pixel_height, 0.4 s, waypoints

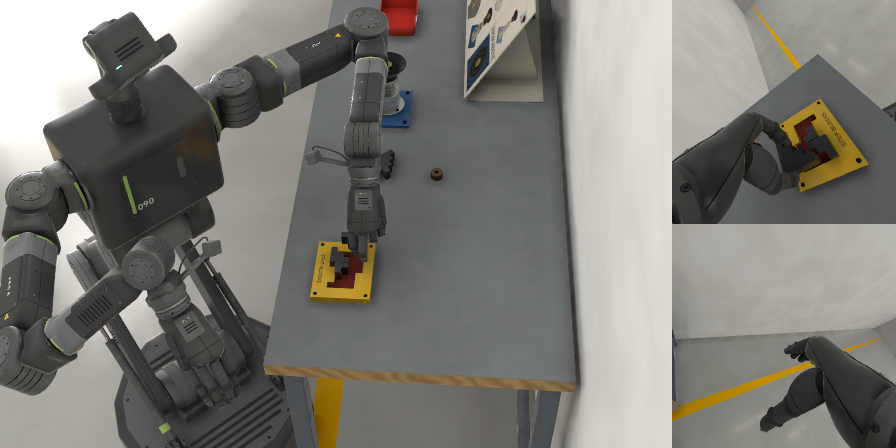R -293 1308 868, 0 100 0, 62 0 -79, 96, tips 15 -12 123, 21 106 124, 4 106 125, -13 107 122, -28 104 102. L -52 1476 1277, 1 100 7, 4 -7 100, 42, tips 15 -15 124, 23 -65 125, 6 -80 125, -10 -42 56, -22 -41 52. Base. Camera 1552, -5 74 67, 100 7 0

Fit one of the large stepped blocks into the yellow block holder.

R213369244500500500500 L354246067500507500485t502470493i499514496m500515496r500500500l500499499 B500500500
